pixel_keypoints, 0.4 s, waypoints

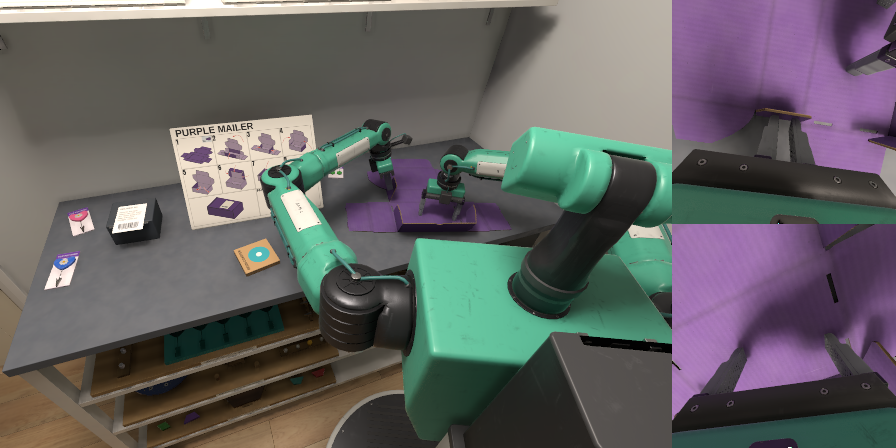R 338 -33 1148, -4 74 67, 98 16 -11, 100. L 183 -136 1189, 30 69 66, 5 68 -73, 14. Base. Camera 747, 4 -74 -67

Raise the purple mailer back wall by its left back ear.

R607447512579485511617495511 L555408520562453519560444519 B500500500
